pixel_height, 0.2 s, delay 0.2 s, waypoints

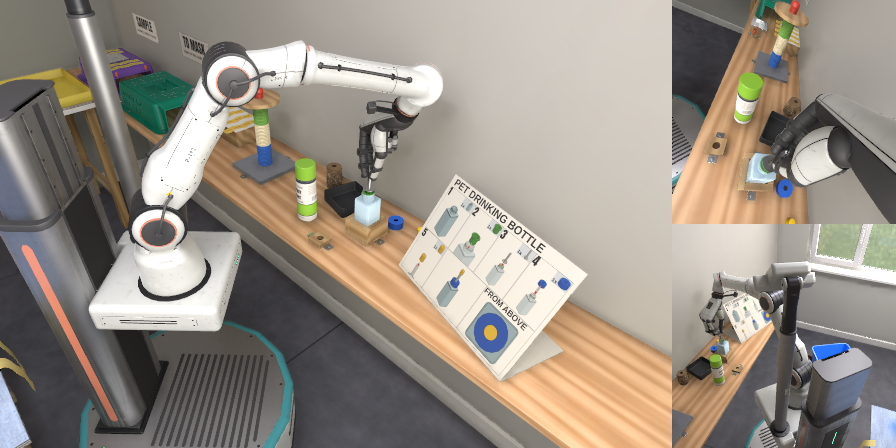R 93 637 1072, -9 98 -16, -40 11 91, 0, tips 21 54 176, 34 75 178, 8 76 177, -14 60 82, -30 58 74. Base. Camera 838, 0 60 80, 100 0 0

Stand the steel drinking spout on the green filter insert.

R369174196517500495499t501505498i499495498m501499499r500500499l501500500 B500500500
